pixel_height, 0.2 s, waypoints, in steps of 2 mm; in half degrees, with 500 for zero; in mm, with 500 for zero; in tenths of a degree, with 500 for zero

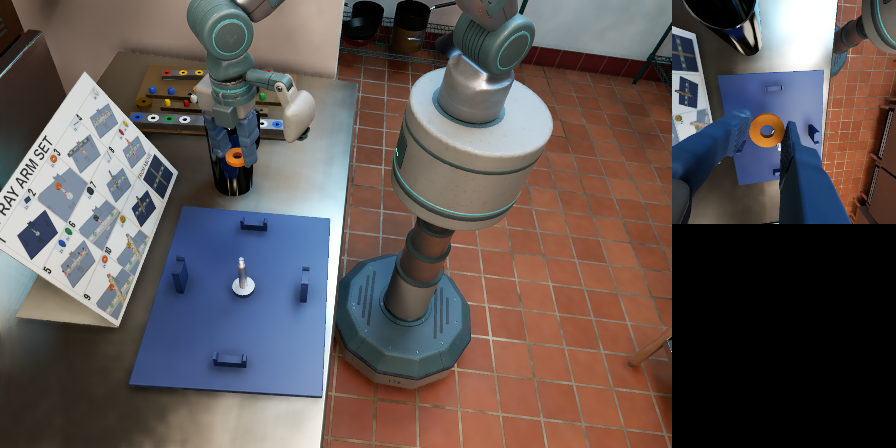R -99 614 664, 11 99 1, 92 -10 -37, 40. Base. Camera 1777, 7 76 64, 100 -10 0

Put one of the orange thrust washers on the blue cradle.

R240200577500503500492
